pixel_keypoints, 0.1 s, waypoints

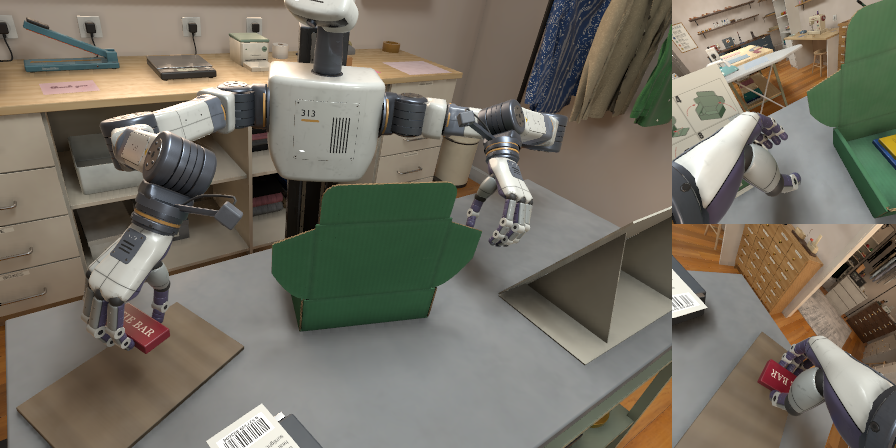R -260 137 584, -9 84 54, -52 42 -74, 35, tips 15 22 124, 21 72 125, 4 72 125, -12 72 122, -27 68 109. L 275 11 816, -39 88 26, -38 -42 82, 55, tips 15 -12 124, 21 -82 125, 4 -82 125, -13 -82 121, -28 -85 110. Base. Camera 562, 10 -84 -54

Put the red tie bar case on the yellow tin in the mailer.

R316522538335613527318642543t500521495i499489497m500495499r500497499l500500500 L677420499634496497658520502t500500500i500500500m500500500r500500500l501501500 B500500500
